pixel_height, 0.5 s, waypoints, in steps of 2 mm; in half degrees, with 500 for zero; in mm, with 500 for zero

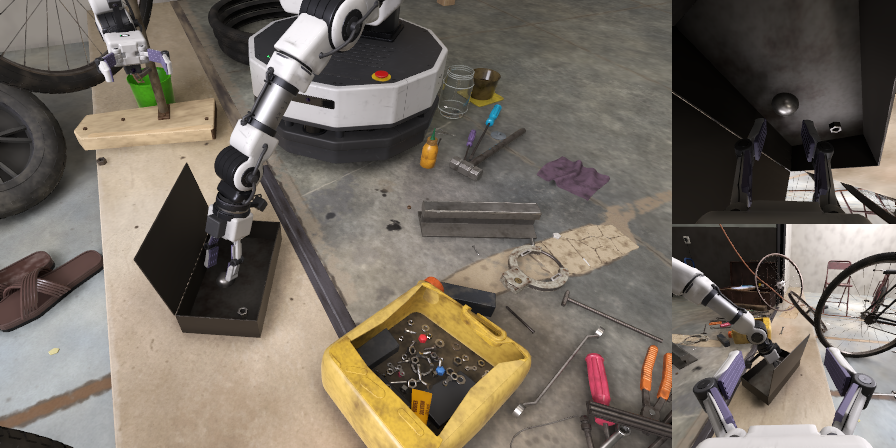R -369 360 784, 50 7 -86, -86 -7 -50, 96. L -220 663 558, -25 93 -28, 83 6 -55, 45. Camera 713, 1 69 72, 100 -2 0

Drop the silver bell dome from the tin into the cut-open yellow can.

R139072177500500500500 L220278009490500499500
